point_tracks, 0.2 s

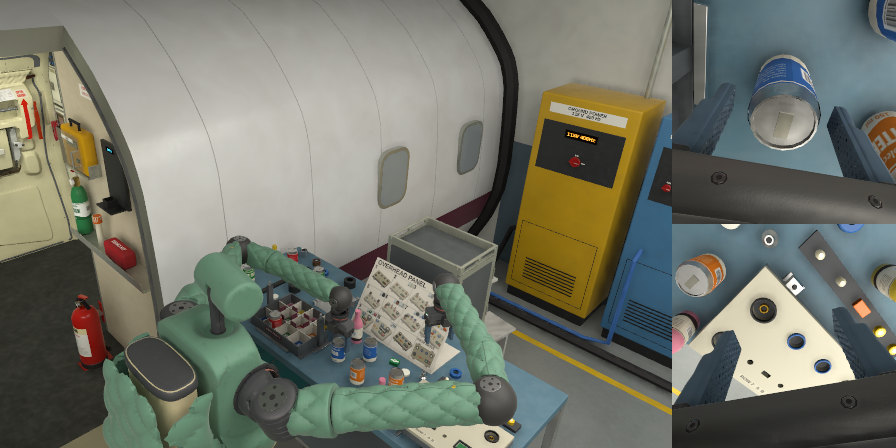R 350 386 1908, -3 89 46, 96 -9 25, 76. L 10 452 2122, -3 89 46, 71 34 -62, 76. Base. Camera 1447, 3 -89 -46
0: (442.2, 307.8, 1.853)
1: (424.9, 338.7, 1.896)
2: (450.9, 334.6, 1.920)
10: (338.7, 316.9, 2.067)
11: (346.9, 348.8, 2.092)
12: (328.8, 336.7, 2.152)
base: (0.000, 0.000, 0.000)

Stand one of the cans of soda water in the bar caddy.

0: (442.1, 307.8, 1.853)
1: (424.8, 338.6, 1.897)
2: (450.8, 334.6, 1.921)
10: (338.7, 316.9, 2.068)
11: (343.9, 346.8, 2.103)
12: (331.6, 338.6, 2.143)
